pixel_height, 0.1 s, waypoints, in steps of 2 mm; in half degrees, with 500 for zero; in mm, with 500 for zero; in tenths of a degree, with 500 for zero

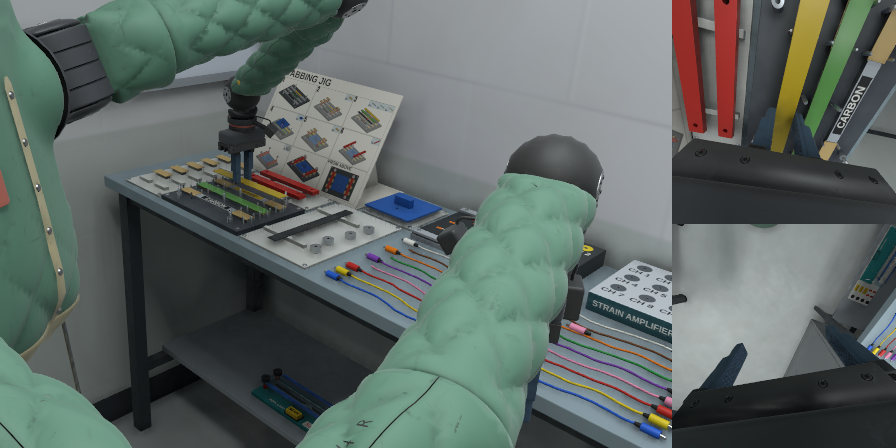R 209 428 637, 0 100 0, 19 0 98, 110. L -198 621 1724, 0 100 0, -69 0 -73, 24. Base. Camera 1500, 2 39 92, 100 -5 0

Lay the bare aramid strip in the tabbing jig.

R517372536500500500500 L241181432500499500495 B500500500
